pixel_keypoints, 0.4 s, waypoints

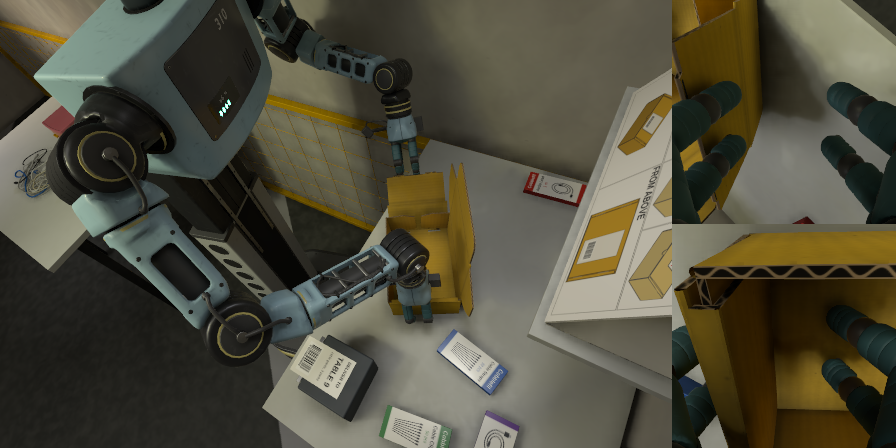R 183 174 851, 30 56 78, 7 -82 56, 47, tips 18 -32 131, 19 32 131, -19 32 131, -19 -32 131. L 175 -128 940, 23 89 39, 16 -43 89, 47, tips 18 32 131, 19 -32 131, -19 -32 131, -19 32 131. Base. Camera 854, -22 -52 -82

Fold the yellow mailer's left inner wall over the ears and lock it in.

R573581511583646502581593514t500500500i500516501m500500501r500500500 L565380441573446453573464443t500499499i500500500m500500500r500500500 B500500500
